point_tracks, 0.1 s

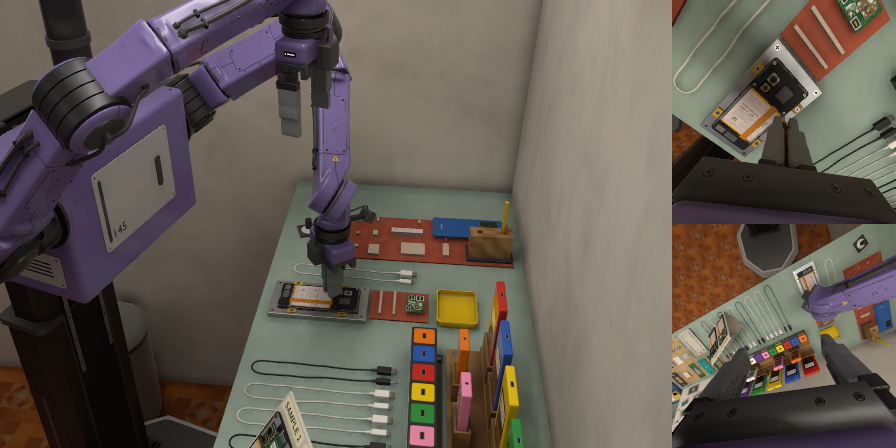R -43 -164 1064, 0 83 56, 39 -52 76, 94. L -7 123 1391, 0 83 56, 49 49 -72, 7. Base. Camera 955, 0 -83 -56
0: (303.7, 33.1, 0.997)
1: (288.9, 128.1, 1.021)
2: (321.2, 97.3, 1.108)
10: (331.5, 235.8, 1.323)
11: (335.0, 290.4, 1.381)
12: (328.2, 282.6, 1.401)
base: (0.000, 0.000, 0.000)

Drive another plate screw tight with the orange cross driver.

0: (304.0, 33.4, 0.996)
1: (289.1, 128.5, 1.020)
2: (321.5, 97.6, 1.107)
10: (332.1, 237.2, 1.325)
11: (332.5, 291.0, 1.384)
12: (331.8, 284.5, 1.401)
